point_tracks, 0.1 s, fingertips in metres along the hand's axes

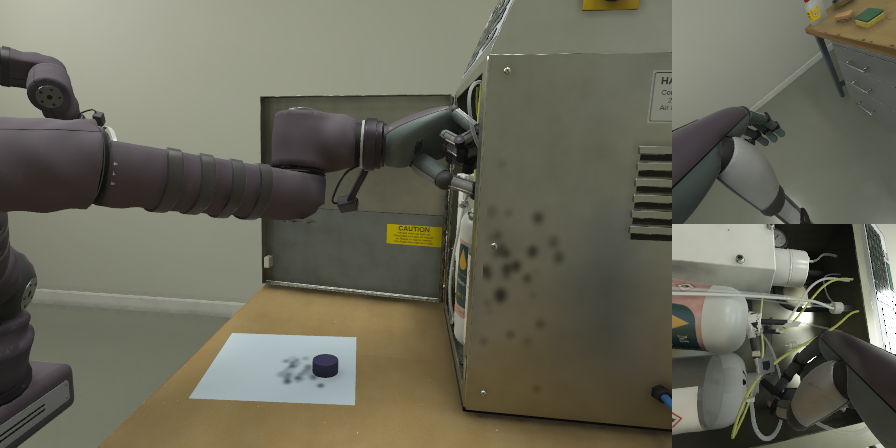R 195 -44 565, 73 50 -46, 68 -56 48, 0, tips 17 31 140, 16 51 140, 7 38 66, -9 36 58, -23 35 52. L -539 -67 1095, -2 98 17, -16 17 -97, 114, tips 15 24 137, 21 -109 141, 4 -109 141, -13 -110 136, -28 -111 118. Camera 309, 2 -99 -17
0: (418.6, 142.5, 0.621)
1: (497.3, 190.0, 0.560)
2: (506.1, 181.2, 0.570)
3 thumb: (0.017, 0.031, 0.140)
4 index: (0.016, 0.051, 0.140)
5 middle: (0.007, 0.038, 0.066)
6 ring: (-0.009, 0.036, 0.058)
7 little: (-0.023, 0.035, 0.052)
10: (94.3, 139.9, 1.075)
11: (78.0, 196.8, 1.030)
12: (115.5, 190.4, 1.161)
13 thumb: (0.015, 0.024, 0.137)
14 index: (0.021, -0.109, 0.141)
15 middle: (0.004, -0.109, 0.141)
16 ring: (-0.013, -0.110, 0.136)
17 little: (-0.028, -0.111, 0.118)

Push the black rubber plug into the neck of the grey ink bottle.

0: (422.0, 148.2, 0.626)
1: (499.4, 195.7, 0.562)
2: (508.2, 187.7, 0.573)
3 thumb: (0.013, 0.042, 0.137)
4 index: (0.017, 0.043, 0.137)
5 middle: (0.007, 0.037, 0.067)
10: (94.2, 139.9, 1.075)
11: (78.0, 196.8, 1.030)
12: (115.5, 190.5, 1.161)
